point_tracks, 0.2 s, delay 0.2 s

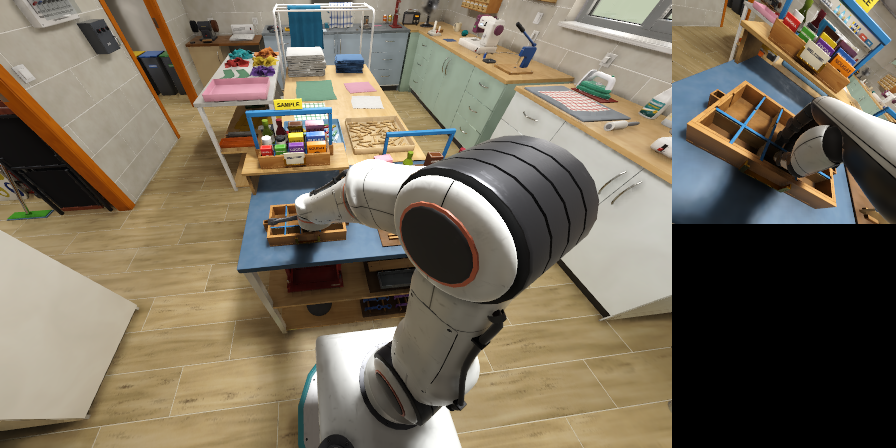R -96 6 833, -3 57 82, -10 -82 56, 0, tips 21 56 176, 33 77 178, 9 78 177, -15 61 80, -31 60 73. Base. Camera 686, 0 -65 -76
0: (307.0, 203.9, 0.734)
1: (309.4, 226.8, 0.827)
2: (309.2, 222.4, 0.839)
3: (0.021, 0.056, 0.176)
4: (0.033, 0.077, 0.178)
5: (0.009, 0.078, 0.177)
6: (-0.015, 0.061, 0.080)
7: (-0.031, 0.060, 0.073)
base: (0.000, 0.000, 0.000)

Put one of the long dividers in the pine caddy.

0: (306.9, 204.1, 0.735)
1: (309.4, 227.6, 0.826)
2: (309.1, 221.8, 0.841)
3: (0.021, 0.053, 0.176)
4: (0.033, 0.082, 0.178)
5: (0.009, 0.081, 0.178)
6: (-0.015, 0.062, 0.079)
